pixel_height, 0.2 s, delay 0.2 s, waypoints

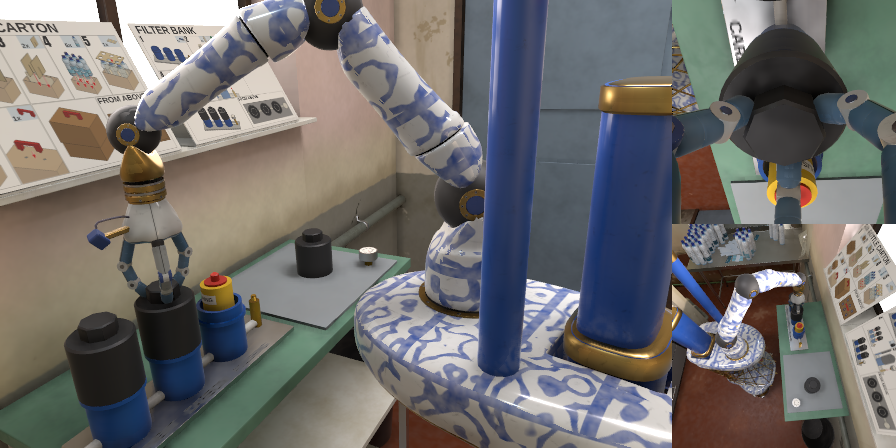R -298 341 722, 0 100 1, -47 -1 88, 43, tips 0 -29 146, 26 14 146, -23 17 146. Base. Camera 541, -2 32 95, 100 5 0

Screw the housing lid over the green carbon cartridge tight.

R161286202500552501485t500523489i470485483m524478485 B500500500
